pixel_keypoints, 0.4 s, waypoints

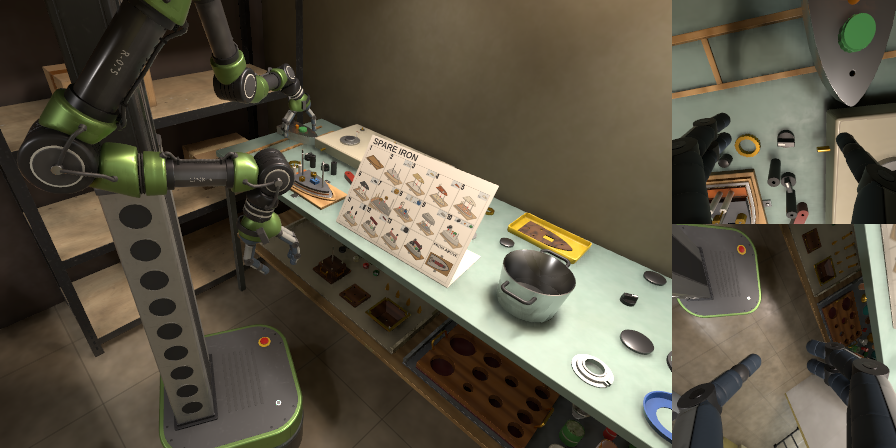R -133 88 932, 25 72 65, 90 -41 11, 49, tips 0 -34 146, 12 32 147, -12 32 147. L -149 -384 1665, -5 81 58, 85 -27 45, 116, tips 0 67 146, 12 -66 147, -12 -66 146. Base. Camera 775, 4 -81 -59

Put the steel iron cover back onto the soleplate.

R422500500426566499456545500t500500500i500500500m500500500 L463316500476355498449364502t500499500i500500500m500501501 B472590501
